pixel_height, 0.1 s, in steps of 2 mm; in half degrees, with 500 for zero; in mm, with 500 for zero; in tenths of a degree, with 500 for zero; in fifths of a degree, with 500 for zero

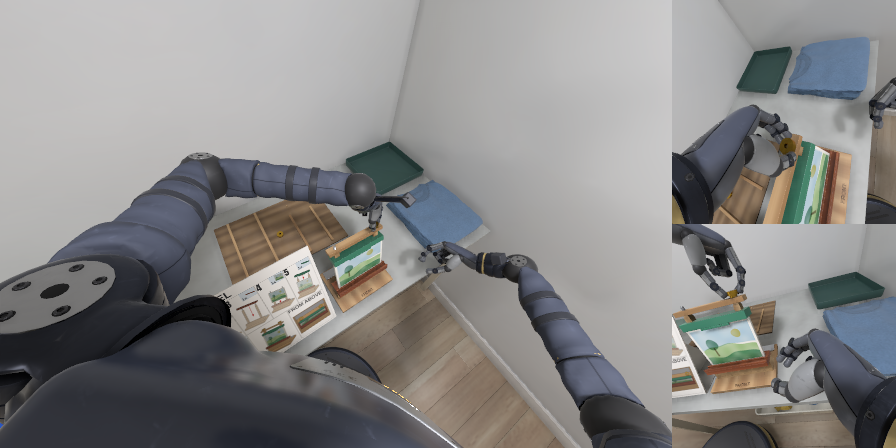R 283 642 297, -74 65 -18, -23 0 97, 25, tips 16 27 124, 23 68 126, 7 67 125, -10 40 66, -22 39 60. L 113 547 384, 11 98 -18, -29 -14 -95, 20, tips 16 -30 124, 24 -66 125, 6 -65 125, -10 -40 61, -21 -39 55. Base. Head 22 55. Camera 1586, 0 82 57, 100 0 0

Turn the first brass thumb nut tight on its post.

R426263472500500500499t500500500i500500500m500500500r500500500l500500500 L373223520506549490485t499488496i499509498m500505498r500500498l500500499 B500500500 E499500
